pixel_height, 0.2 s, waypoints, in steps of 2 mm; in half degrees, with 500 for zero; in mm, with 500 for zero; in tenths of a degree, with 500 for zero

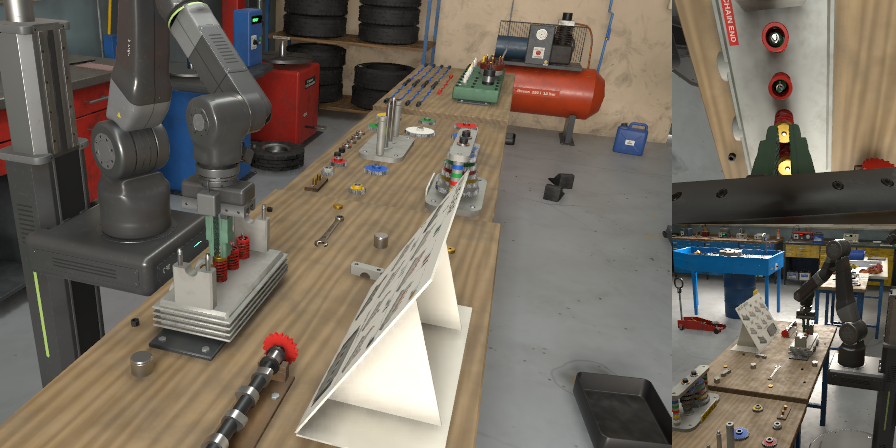R -173 462 944, 0 100 0, 96 0 -28, 10. Base. Camera 1400, 2 40 92, 100 -5 0

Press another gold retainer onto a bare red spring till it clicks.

R219246471500500500500 B500500500
